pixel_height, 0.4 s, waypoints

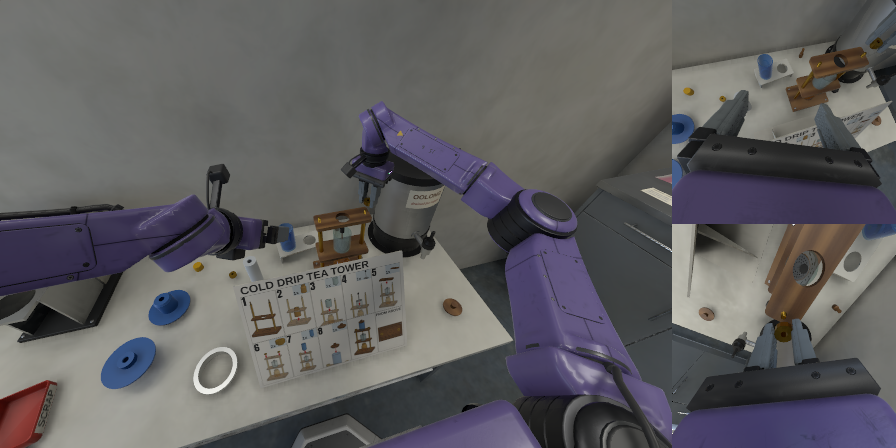R 91 404 511, 0 100 0, -80 0 59, 25. L -157 343 332, 13 71 70, 98 0 -18, 94. Base. Camera 731, 0 70 71, 100 0 0

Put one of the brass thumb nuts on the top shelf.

R364205313500500500477 L260229388 B500500500
